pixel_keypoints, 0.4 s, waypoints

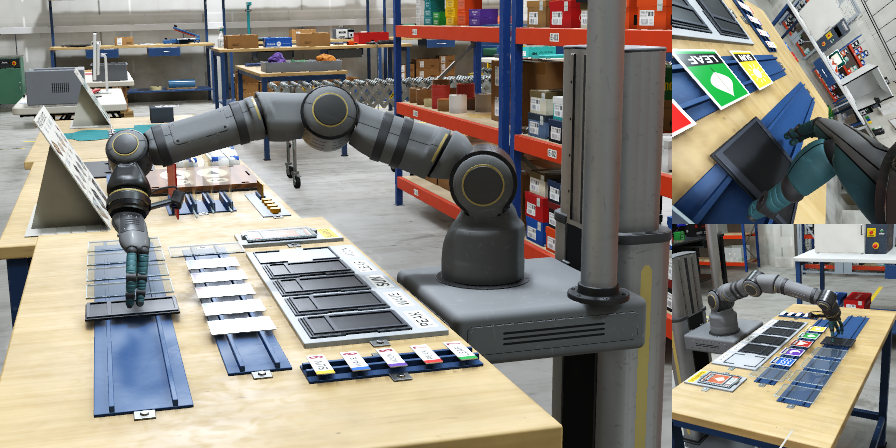R -295 99 1497, -8 98 17, 23 18 -96, 81, tips 12 -11 103, 18 89 104, 3 90 105. Base. Camera 423, -2 -98 -20

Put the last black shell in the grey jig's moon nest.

R297486497293595496295618498t500499500i500501500m500500500 B500500500
